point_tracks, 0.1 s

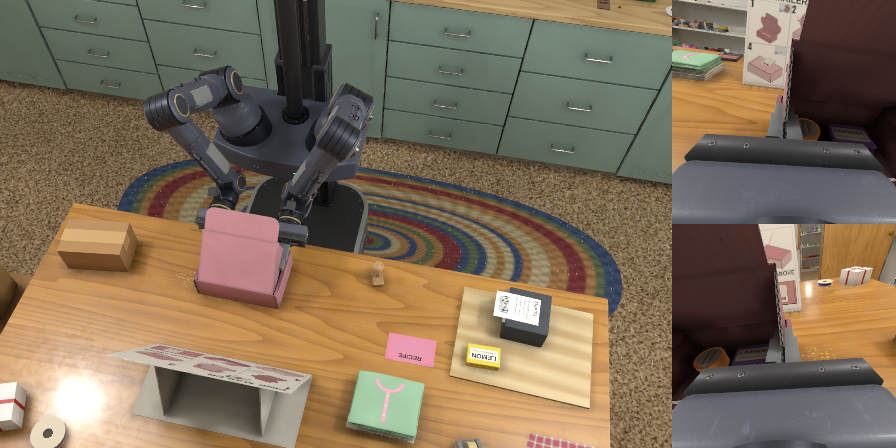R -355 78 1827, -23 88 -42, -97 -18 17, 2. L -154 112 1799, -19 88 -43, -98 -16 9, 2. Base. Camera 1627, -1 -58 -82
0: (219.4, 213.2, 1.877)
1: (209.9, 251.9, 1.825)
2: (202.4, 250.5, 1.828)
10: (287.8, 225.3, 1.851)
11: (274.2, 263.8, 1.800)
12: (282.1, 265.2, 1.798)
base: (0.000, 0.000, 0.000)

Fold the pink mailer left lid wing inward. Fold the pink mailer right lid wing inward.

0: (219.6, 213.3, 1.877)
1: (216.9, 253.4, 1.822)
2: (195.8, 249.3, 1.832)
10: (287.8, 225.6, 1.850)
11: (274.5, 264.2, 1.800)
12: (281.7, 265.5, 1.798)
